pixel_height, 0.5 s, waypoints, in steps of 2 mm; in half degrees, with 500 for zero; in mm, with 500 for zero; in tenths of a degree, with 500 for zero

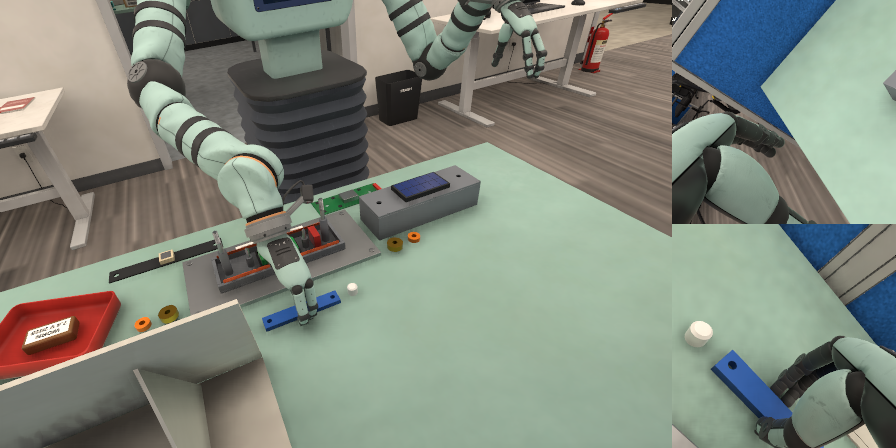R -88 431 377, 0 100 0, 42 -1 -91, 20, tips 13 24 104, 17 56 105, 3 56 105. L 336 239 800, 0 100 0, -40 0 92, 81, tips 13 10 103, 18 -89 104, 3 -90 105. Base. Camera 1293, -5 60 80, 100 9 0

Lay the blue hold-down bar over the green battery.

R299296439501500500482t501514496i500490497m501493498 L512066527500500500500 B500500500
